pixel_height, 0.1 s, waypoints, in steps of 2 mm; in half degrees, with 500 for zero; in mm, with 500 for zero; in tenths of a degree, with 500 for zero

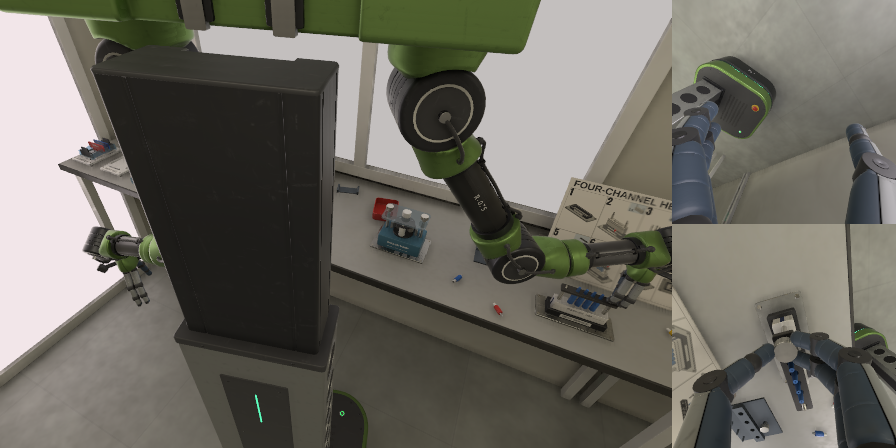R 751 693 597, -1 100 -1, -59 -1 -81, 15, tips 0 -17 145, 12 15 146, -12 15 146. L -589 898 774, 23 97 -8, -30 15 94, 126, tips 0 75 145, 12 -74 147, -12 -74 147. Base. Camera 1663, 2 63 78, 100 -4 0

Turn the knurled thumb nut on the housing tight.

R616295485500545499485t500513495i500489496m500488496 L144285382 B500500500
